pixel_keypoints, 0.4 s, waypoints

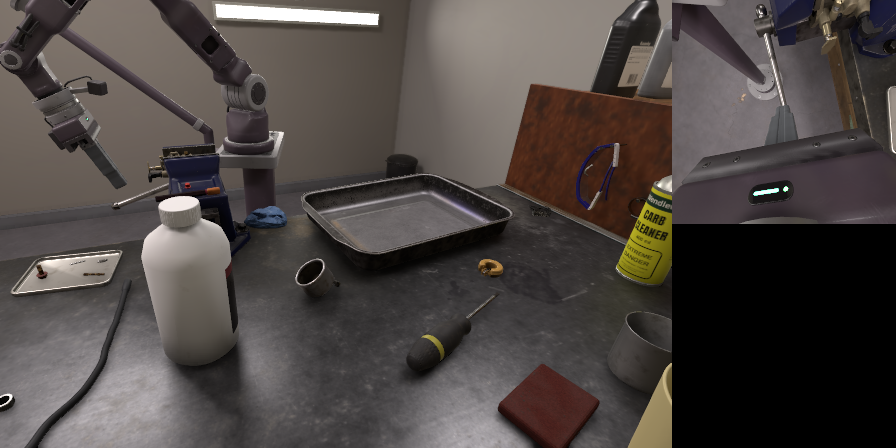R -456 -90 778, 31 77 56, 39 43 -81, 0. Camera 1256, 3 -89 -46

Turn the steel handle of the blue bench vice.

R249380521290450519289456520
